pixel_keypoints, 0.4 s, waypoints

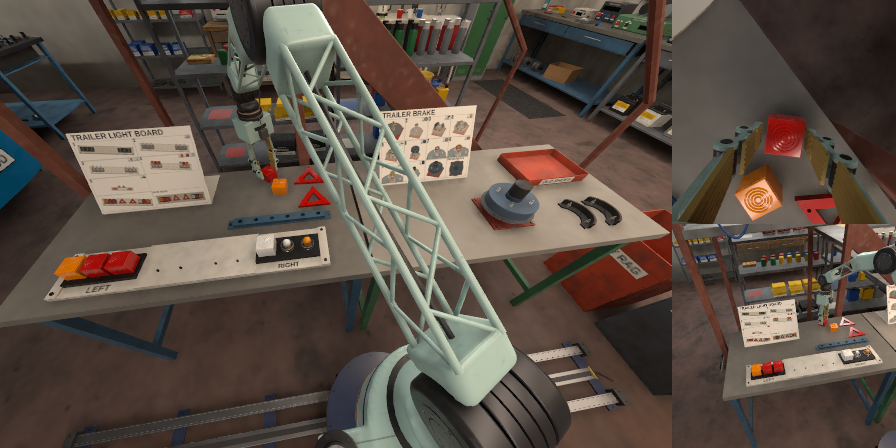R -313 -247 1012, 0 63 77, 61 -61 50, 69. Base. Camera 675, 0 -63 -77

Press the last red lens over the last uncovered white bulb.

R423382504425423509436413498 B500500500
